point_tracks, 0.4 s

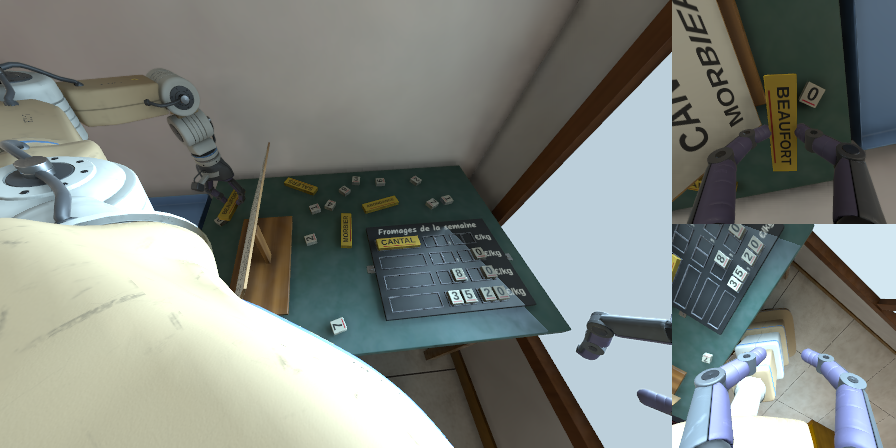R 318 166 248, 1 61 79, 64 61 -47, 40, tips 0 -29 146, 0 28 147. L -320 -72 683, 1 61 79, -99 -10 8, 25, tips 0 20 145, 0 -22 146. Base. Head 40 52. Camera 1432, 0 -61 -79
0: (799.4, 359.2, 0.153)
1: (589.9, 349.0, 0.262)
2: (657.7, 399.2, 0.234)
3: (0.000, -0.029, 0.146)
4: (0.000, 0.028, 0.147)
10: (212.9, 167.7, 0.588)
11: (223.0, 198.9, 0.685)
12: (237.1, 200.2, 0.681)
13: (0.000, 0.020, 0.145)
14: (0.000, -0.022, 0.146)
base: (0.000, 0.000, 0.000)
head: (0.697, 0.912)

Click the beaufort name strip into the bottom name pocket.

0: (797.8, 357.4, 0.154)
1: (589.5, 348.1, 0.263)
2: (656.4, 397.7, 0.235)
10: (248.7, 145.6, 0.641)
11: (255.7, 176.9, 0.739)
12: (263.7, 179.1, 0.732)
13: (0.000, -0.011, 0.128)
14: (0.000, 0.024, 0.117)
